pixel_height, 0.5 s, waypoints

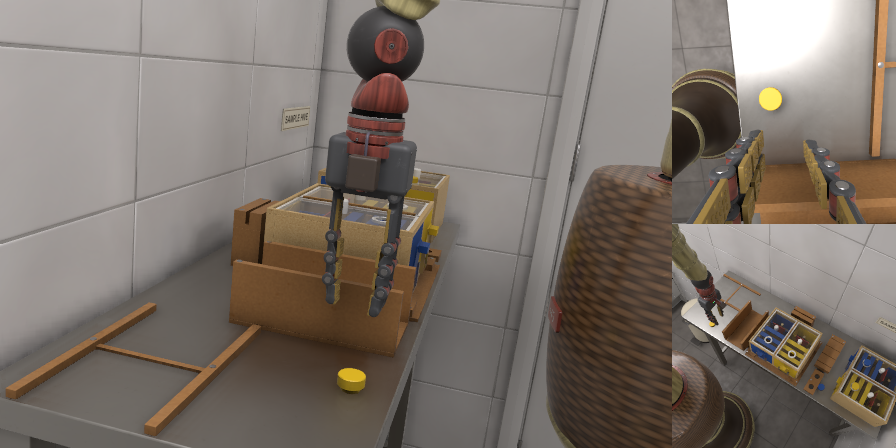R 51 252 721, 0 100 1, -96 0 27, 41. Base. Camera 349, 3 24 97, 99 -11 0

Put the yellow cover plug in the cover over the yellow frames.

R354344050499500500500
